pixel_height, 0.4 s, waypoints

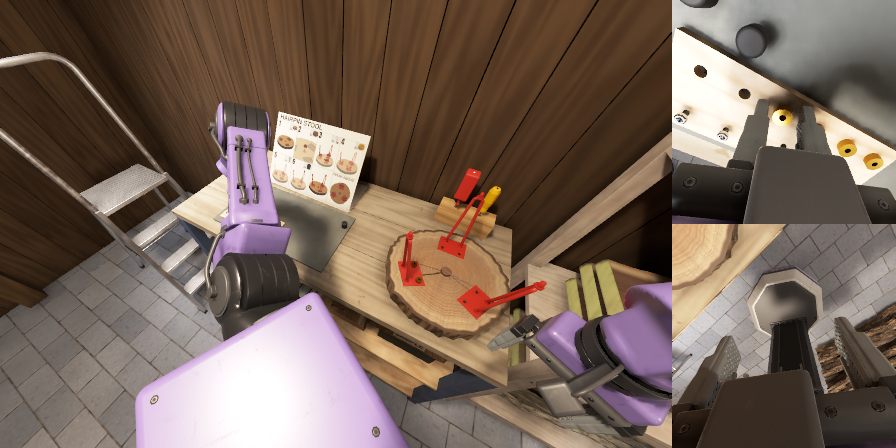R 283 388 47, 0 100 0, 53 0 -85, 94. L -332 631 614, 0 100 1, 99 0 -14, 30. Base. Head 58 49. Camera 665, 0 75 66, 100 0 0

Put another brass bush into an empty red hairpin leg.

R531375277 L250210034499500500470 B500500500
